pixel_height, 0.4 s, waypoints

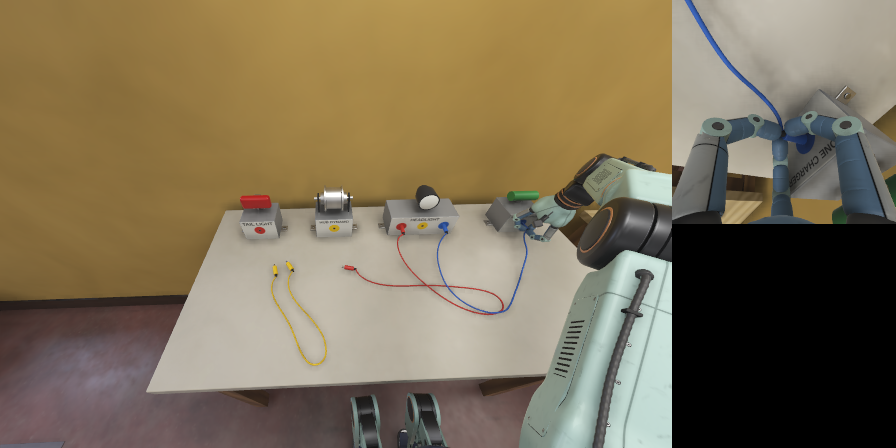R 615 541 487, -1 98 19, -6 -19 98, 8, tips 0 -12 130, 12 3 132, -12 2 132. Base. Head -2 46. Camera 582, 0 72 69, 100 0 0

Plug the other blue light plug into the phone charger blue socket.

R522226041500500500492t500507496i485496489m515497489 B500500500 E500499
